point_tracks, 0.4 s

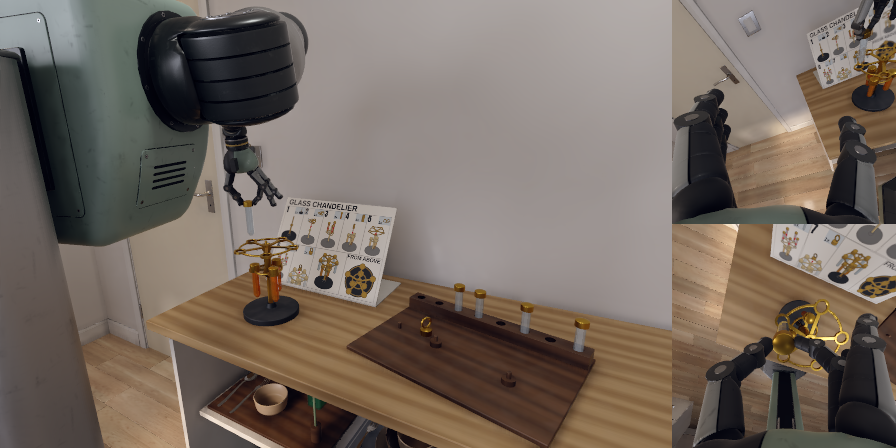R -247 -68 1114, 8 90 43, 99 -3 -12, 22, tips 0 -21 145, 23 86 142, 0 18 146, -23 78 144. L -611 -122 1004, 50 15 85, 67 56 -49, 126, tips 0 76 145, 23 -74 147, 0 -74 147, -23 -74 147. Base. Camera 1345, -3 -96 -26
0: (238.9, 157.1, 1.063)
1: (239.5, 199.0, 1.117)
2: (253.9, 198.5, 1.112)
3: (0.000, -0.021, 0.145)
4: (0.023, 0.086, 0.142)
5: (0.000, 0.018, 0.146)
6: (-0.023, 0.078, 0.144)
10: (38.4, 161.4, 0.901)
11: (103.7, 189.6, 0.968)
12: (82.0, 160.5, 1.039)
13: (0.000, 0.076, 0.145)
14: (0.023, -0.074, 0.147)
15: (0.000, -0.074, 0.147)
16: (-0.023, -0.074, 0.147)
base: (0.000, 0.000, 0.000)

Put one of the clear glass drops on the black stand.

0: (239.1, 159.4, 1.065)
1: (242.1, 201.0, 1.118)
2: (251.5, 200.7, 1.115)
3: (0.000, -0.013, 0.142)
4: (0.023, 0.089, 0.140)
5: (0.000, 0.005, 0.141)
10: (39.2, 161.0, 0.901)
11: (104.5, 189.4, 0.968)
12: (82.8, 160.1, 1.039)
